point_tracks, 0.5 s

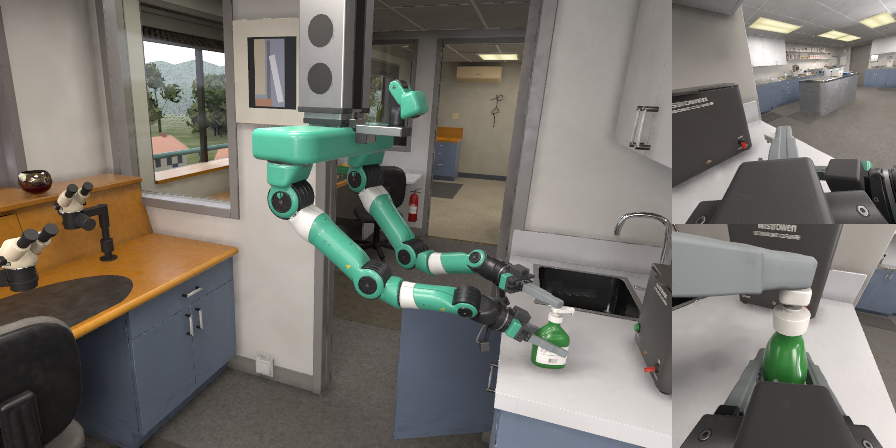R 531 293 1081, 90 44 2, -11 27 -96, 49. L 518 185 1056, 46 32 -83, -88 11 -45, 0. Base. Camera 1559, 3 -96 -28
0: (511.5, 322.9, 1.078)
1: (550.9, 337.3, 1.114)
2: (561.1, 352.4, 1.048)
10: (514.9, 280.0, 1.155)
11: (552.6, 302.6, 1.052)
12: (558.2, 301.0, 1.061)
base: (0.000, 0.000, 0.000)

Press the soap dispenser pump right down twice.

0: (511.0, 323.1, 1.079)
1: (551.1, 338.6, 1.110)
2: (559.9, 351.5, 1.053)
10: (514.5, 280.0, 1.156)
11: (551.4, 303.1, 1.051)
12: (558.4, 301.1, 1.063)
